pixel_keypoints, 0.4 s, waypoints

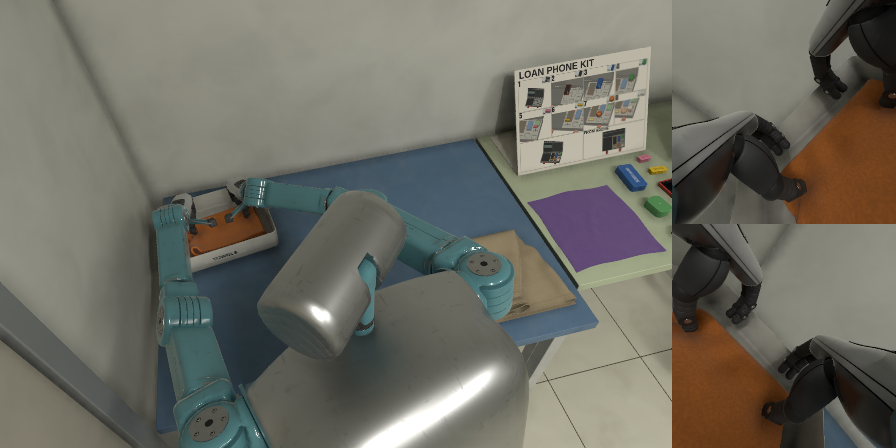R -270 -52 1324, -10 49 86, -52 -77 38, 48, tips 15 14 125, 21 77 125, 4 78 125. L -396 -9 1298, -1 46 89, 29 85 -44, 49, tips 15 -13 124, 21 -77 125, 4 -78 126. Base. Camera 1781, -6 -66 -75

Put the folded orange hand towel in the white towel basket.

R399426485408476488398452486t500502500i500501500m500501500 L342452485357501488353472485t500498500i500500500m500500500 B500500500
